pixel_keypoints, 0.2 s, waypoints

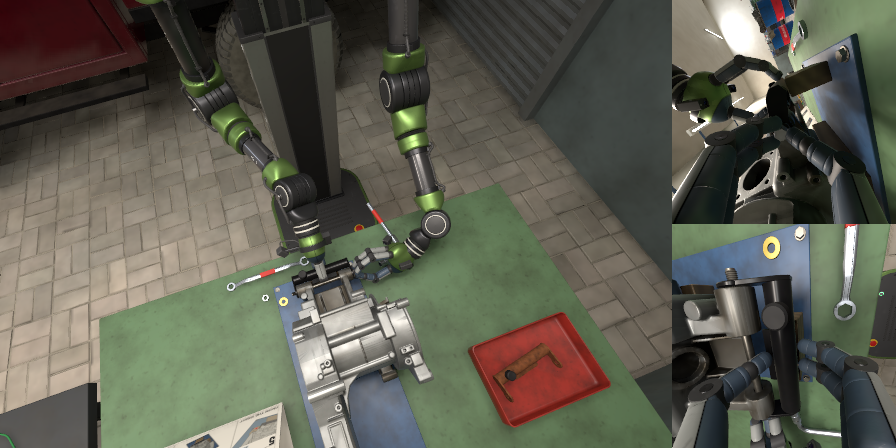R -40 121 854, 14 65 75, -29 -70 66, 27, tips 0 -22 144, 12 23 146, -12 23 146. L 59 124 848, -94 31 -11, 19 79 58, 4, tips 0 10 143, 12 -11 145, -12 -11 145. Base. Camera 1682, -5 -44 -90

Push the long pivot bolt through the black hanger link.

R471511459483568459479543467t500497501i500501500m500500500 L563547500522572498521566503t500491496i500507497m500507497 B500500500
